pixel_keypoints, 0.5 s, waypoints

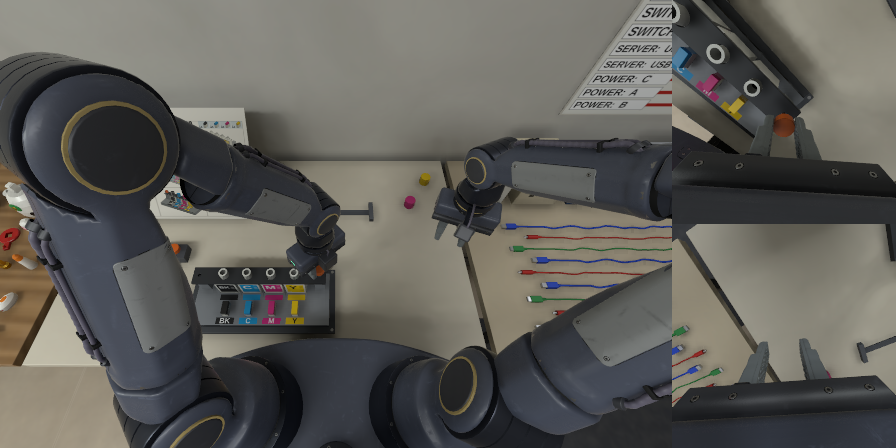R 245 28 664, 0 54 84, -93 -30 20, 38. L -38 98 681, -1 54 84, 75 -55 36, 25. Base. Head 0 57. Camera 1545, 0 -54 -84

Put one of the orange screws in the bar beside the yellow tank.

R633468500626524500599512500 L479527509486563501479571514 B500500500
